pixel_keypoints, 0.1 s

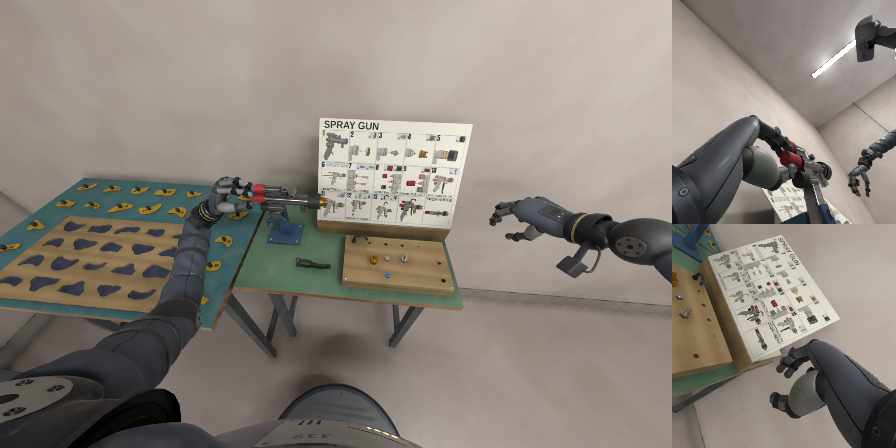R 419 10 560, 4 31 95, -51 -81 28, 30, tips 15 24 125, 24 69 126, 6 69 125, -10 40 66, -22 39 59. L -211 -67 566, 100 3 -5, 2 69 73, 16, tips 16 -31 125, 24 -61 126, 6 -62 125, -10 -43 56, -22 -42 51. Base. Camera 1393, 0 -67 -74

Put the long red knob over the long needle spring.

R706478500674519498657490502t500500500i499501500m500500500r500500500l500500500 L371457502419471500415448503t500503500i500498500m500498500r500500500l501500500 B500500500
